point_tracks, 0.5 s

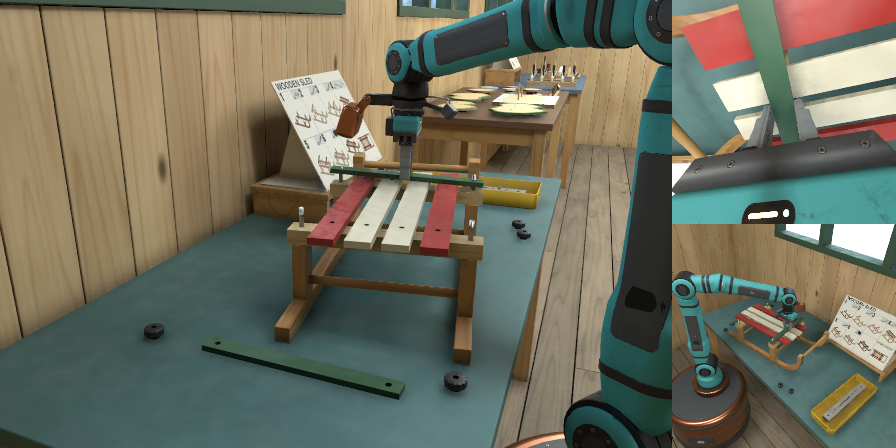R 147 -109 1221, -1 94 33, -23 32 -92, 29. Camera 482, 0 -95 -33
0: (407.7, 113.7, 1.182)
1: (406.1, 168.4, 1.244)
2: (403.4, 173.9, 1.199)

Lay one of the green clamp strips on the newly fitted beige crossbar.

0: (407.4, 115.4, 1.183)
1: (405.5, 171.6, 1.232)
2: (404.4, 173.9, 1.213)
